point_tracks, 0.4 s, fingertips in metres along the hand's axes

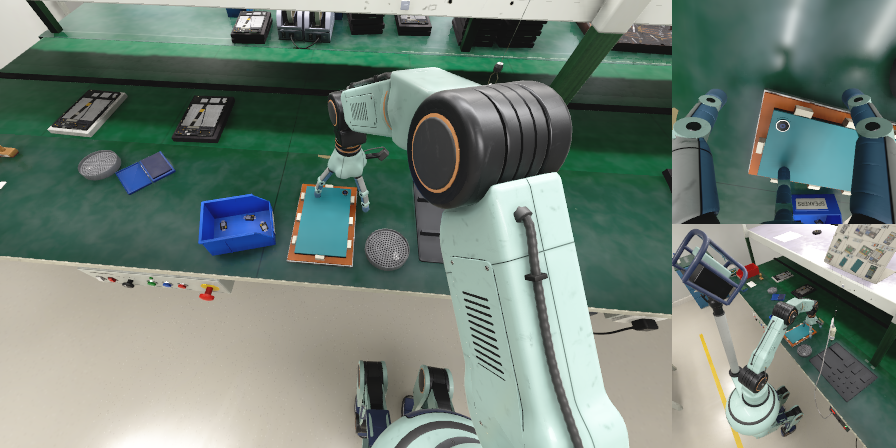R 27 -96 759, 0 53 85, -34 80 -50, 140, tips 0 -78 148, 68 39 148, -68 39 148. Base. Head 5 58. Camera 636, 0 -53 -85
0: (346.6, 156.4, 0.657)
1: (353.9, 167.9, 0.799)
2: (335.0, 210.9, 0.720)
3 thumb: (0.000, -0.078, 0.148)
4 index: (0.068, 0.039, 0.148)
5 middle: (-0.068, 0.039, 0.148)
base: (0.000, 0.000, 0.000)
head: (0.086, 1.012)

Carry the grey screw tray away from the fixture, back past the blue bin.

0: (347.6, 155.4, 0.651)
1: (355.2, 167.3, 0.792)
2: (335.2, 210.4, 0.713)
3 thumb: (0.000, -0.076, 0.147)
4 index: (0.067, 0.039, 0.147)
5 middle: (-0.066, 0.039, 0.147)
